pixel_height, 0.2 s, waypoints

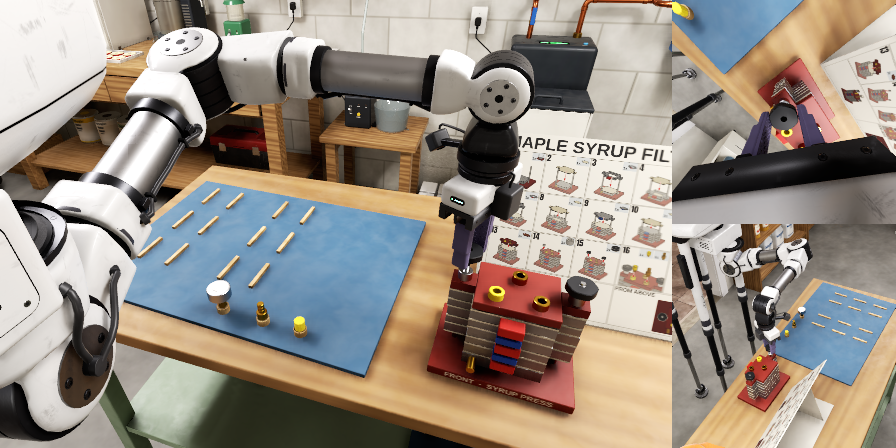R 171 375 470, 0 100 1, 71 -1 71, 37. Base. Camera 567, -2 57 82, 100 3 0

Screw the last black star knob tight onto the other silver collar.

R469252188500500500487 B500500500
